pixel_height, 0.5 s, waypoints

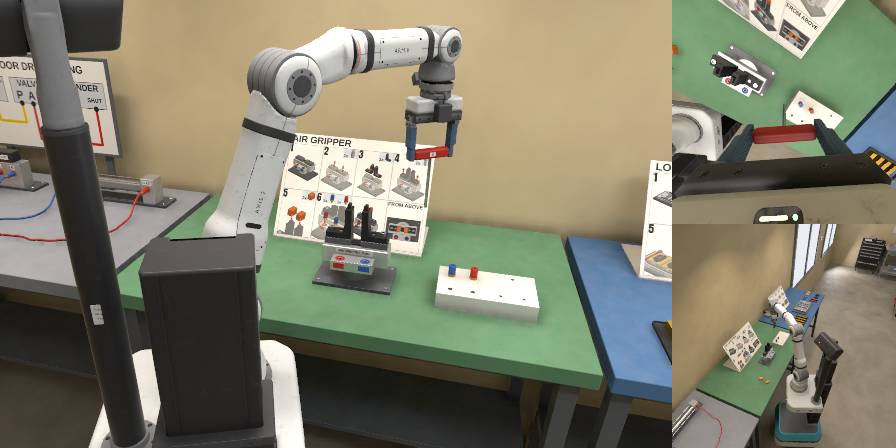R 210 345 1087, 1 100 -1, 93 0 37, 84. Base. Camera 678, 1 43 90, 100 -2 0

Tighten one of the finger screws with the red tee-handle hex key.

R362134362500455500490 B500500500
